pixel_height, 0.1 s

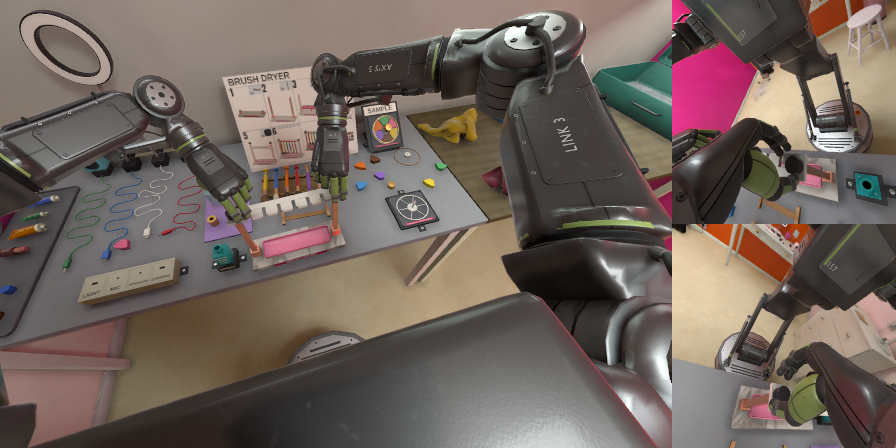R 7 398 364, 0 100 0, -2 0 -100, 35, tips 15 21 124, 24 70 125, 7 71 125, -10 40 63, -21 39 57. L -226 398 299, 1 100 0, -76 0 64, 34, tips 15 -22 124, 24 -71 126, 6 -71 125, -10 -40 66, -22 -40 58. Base. Head -16 56. Camera 625, 0 83 55, 100 0 0

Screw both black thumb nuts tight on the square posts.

R337188226500468500499t500500500i500501500m500500500r500500501l500500501 L232210225500454500500t500500500i500500500m500500500r500500500l501501501 B500500500
